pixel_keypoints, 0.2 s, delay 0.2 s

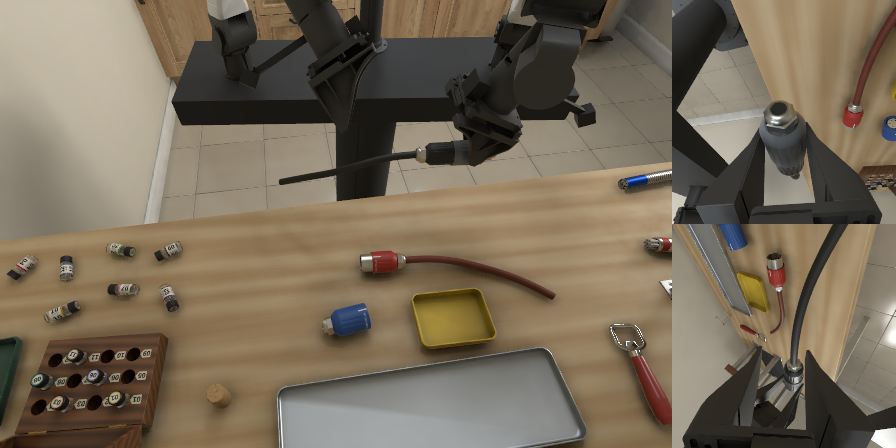R 9 -156 569, 52 82 25, 13 -37 92, 42. L 220 -117 592, -41 49 77, 0 84 -54, 39. Camera 1344, -1 -58 -82

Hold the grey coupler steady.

R500273520556363504549365509 L684291499627399492618365484
